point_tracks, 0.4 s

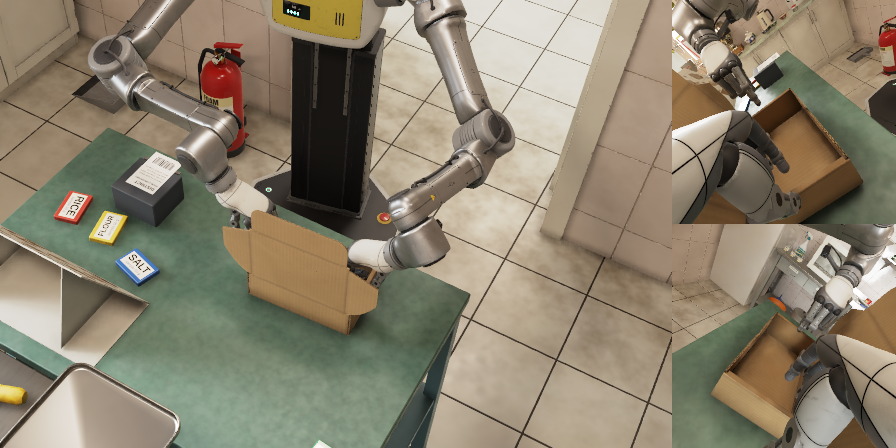R -165 19 1865, -1 66 75, 91 32 -27, 55, tips 11 3 134, 16 99 135, 6 49 85, -11 44 71. L 57 114 1820, -8 64 77, 90 38 -22, 17, tips 15 -29 134, 17 -72 135, 6 -53 94, -11 -44 71. Base. Camera 2362, 5 -66 -75
0: (253.5, 192.9, 1.775)
1: (241.1, 226.3, 1.875)
2: (272.5, 237.8, 1.855)
3: (0.011, 0.003, 0.134)
4: (0.016, 0.099, 0.135)
5: (0.006, 0.049, 0.085)
6: (-0.011, 0.044, 0.071)
10: (369.2, 242.0, 1.728)
11: (370.8, 281.6, 1.816)
12: (354.6, 274.6, 1.824)
13: (0.015, -0.029, 0.134)
14: (0.017, -0.072, 0.135)
15: (0.006, -0.053, 0.094)
16: (-0.011, -0.044, 0.071)
base: (0.000, 0.000, 0.000)

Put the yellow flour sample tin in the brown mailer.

0: (207.1, 172.8, 1.764)
1: (196.3, 207.4, 1.863)
2: (228.1, 217.9, 1.846)
4: (0.016, 0.100, 0.135)
5: (0.007, 0.048, 0.080)
6: (-0.011, 0.043, 0.071)
10: (368.4, 240.3, 1.723)
11: (369.7, 279.6, 1.812)
12: (354.3, 273.0, 1.819)
13: (0.015, -0.029, 0.135)
15: (0.006, -0.049, 0.084)
base: (0.000, 0.000, 0.001)
